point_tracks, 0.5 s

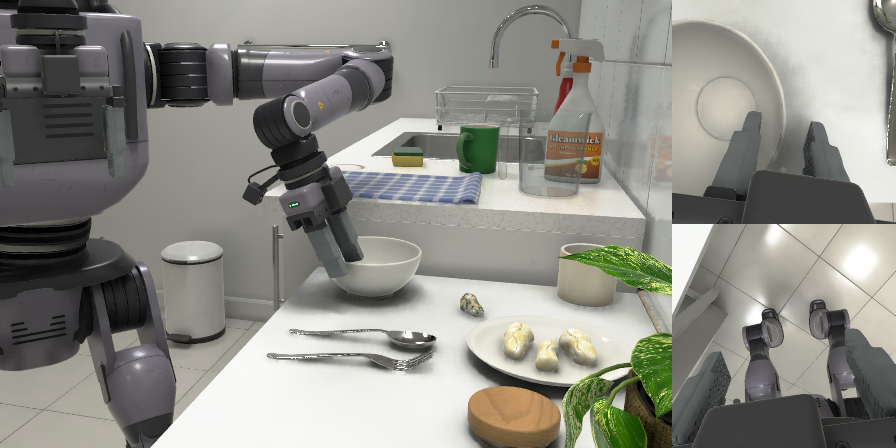R -280 -56 695, -1 97 24, -86 12 -50, 94. L 11 51 938, 39 89 23, -48 41 -77, 36. Camera 349, 1 -97 -24
0: (51.1, 47.6, 0.665)
1: (118.8, 164.0, 0.723)
2: (1.1, 172.7, 0.667)
10: (308.4, 181.4, 0.910)
11: (333.4, 269.1, 0.916)
12: (352.6, 250.7, 0.960)

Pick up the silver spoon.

0: (50.9, 47.5, 0.665)
1: (118.7, 163.9, 0.723)
2: (0.9, 172.7, 0.666)
10: (283.8, 167.6, 0.872)
11: (328.7, 251.6, 0.857)
12: (345.0, 235.2, 0.906)
